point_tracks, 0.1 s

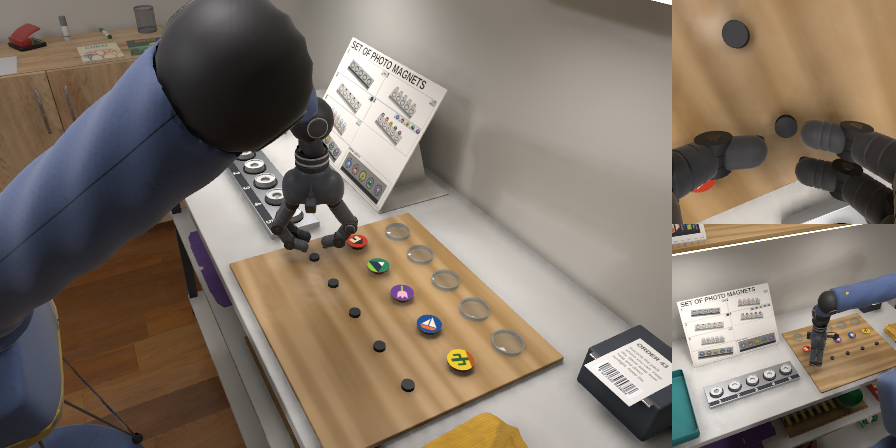R -40 41 1041, 0 81 58, -100 -4 7, 21, tips 0 -24 158, 15 21 160, -15 20 160. Base. Camera 672, 0 -82 -57
0: (312.3, 191.8, 0.972)
1: (324.8, 244.7, 1.040)
2: (303.6, 243.7, 1.043)
3: (0.000, -0.024, 0.158)
4: (0.015, 0.021, 0.160)
5: (-0.015, 0.020, 0.160)
base: (0.000, 0.000, 0.000)

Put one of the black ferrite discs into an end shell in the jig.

0: (312.6, 191.7, 0.971)
1: (324.2, 244.6, 1.040)
2: (304.3, 243.6, 1.042)
3: (0.000, -0.022, 0.158)
4: (0.015, 0.020, 0.160)
5: (-0.015, 0.019, 0.160)
